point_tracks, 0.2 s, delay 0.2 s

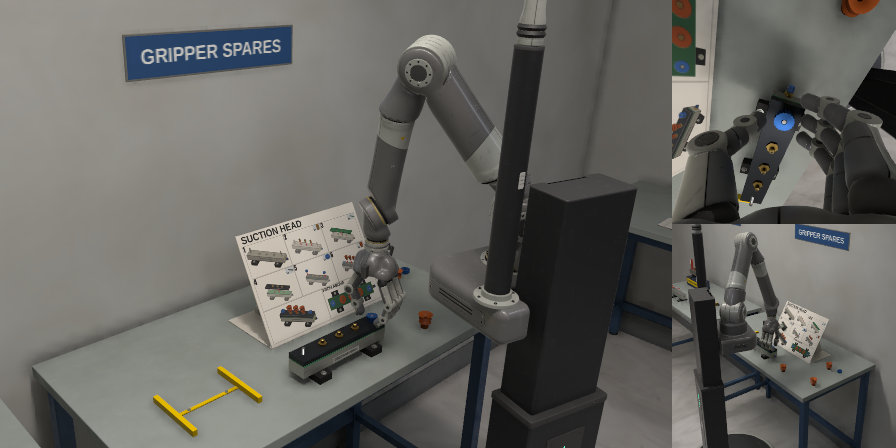R 94 224 1755, -3 93 37, 87 21 -45, 46, tips 0 -36 176, 30 30 178, 0 33 178, -30 30 178. Base. Camera 1799, 3 -93 -37
0: (374.0, 268.0, 1.710)
1: (360.2, 306.6, 1.770)
2: (383.2, 313.5, 1.740)
3: (0.000, -0.036, 0.176)
4: (0.030, 0.030, 0.178)
5: (0.000, 0.033, 0.178)
6: (-0.030, 0.030, 0.178)
base: (0.000, 0.000, 0.000)

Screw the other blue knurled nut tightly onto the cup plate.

0: (385.6, 248.1, 1.744)
1: (369.4, 288.5, 1.794)
2: (397.1, 291.6, 1.782)
3: (0.000, -0.039, 0.176)
4: (0.030, 0.037, 0.178)
5: (0.000, 0.037, 0.177)
6: (-0.030, 0.037, 0.178)
